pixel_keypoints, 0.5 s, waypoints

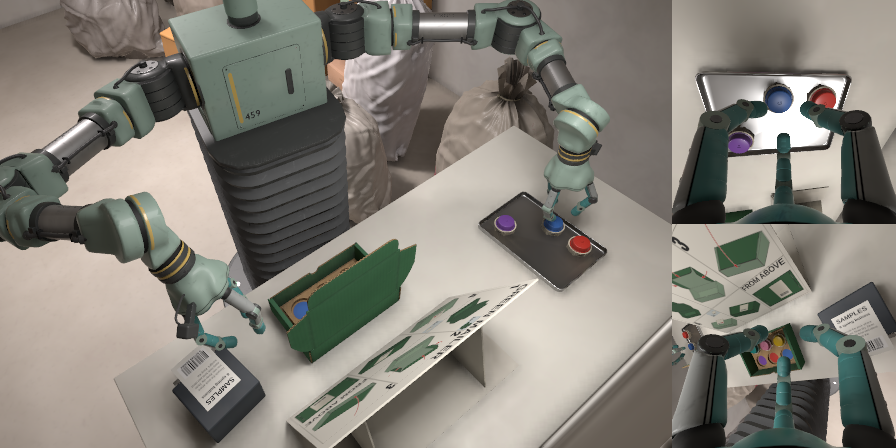R -144 159 764, 49 66 58, -80 8 59, 42, tips 0 -29 147, 25 15 147, -25 14 147. L 503 -35 1094, 17 67 72, 92 15 -36, 43, tips 0 29 147, 26 -15 146, -25 -15 147. Base. Camera 937, -5 -63 -78

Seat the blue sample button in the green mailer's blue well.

R357582500422651500394648500t500501500i500500500m500500500 L732441530730499536702490530t500500500i500500500m500500500 B500500500
